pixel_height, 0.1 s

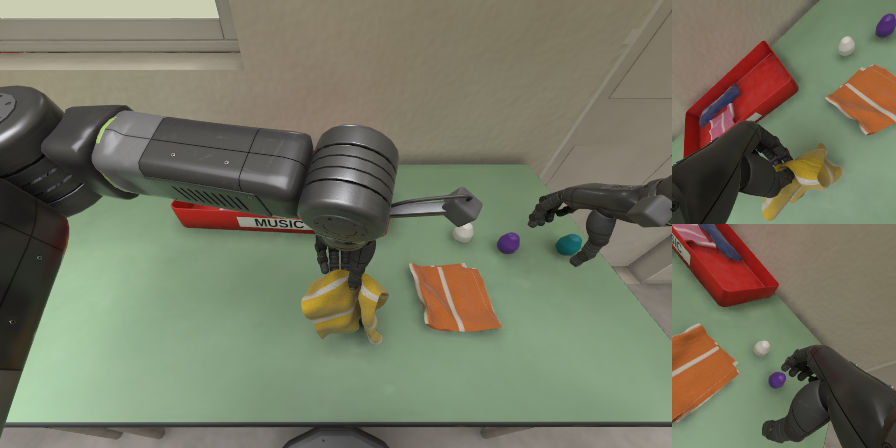R 378 363 300, 0 100 0, -26 0 97, 72, tips 15 3 125, 21 91 126, 4 90 125, -13 91 122, -27 89 109. L 26 353 217, -1 97 -26, -2 -26 -97, 1, tips 15 -40 124, 21 -56 125, 4 -55 125, -12 -51 122, -28 -52 109. Base. Head 0 40. Camera 514, 0 73 68, 100 0 0

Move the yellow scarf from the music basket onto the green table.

R555238152500500500501t500499500i500500500m500500500r500500500l499504499 L351275151500500500499t501495499i499504499m500502499r500500500l500500500 B500500500
